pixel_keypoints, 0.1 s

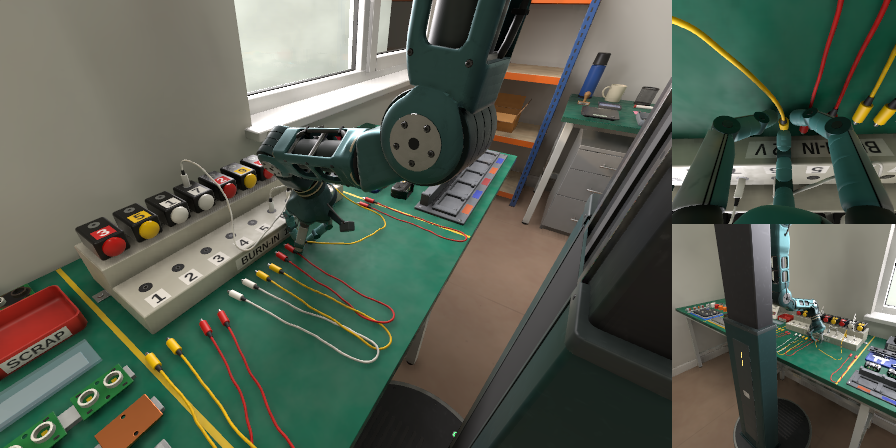R -75 35 681, -23 68 69, -91 10 -40, 19, tips 0 -18 152, 15 9 152, -16 9 152. Base. Camera 442, 2 -82 -58

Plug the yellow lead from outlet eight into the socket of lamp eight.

R474463504472520502458523506t500505500i496498500m499500500 B500500500
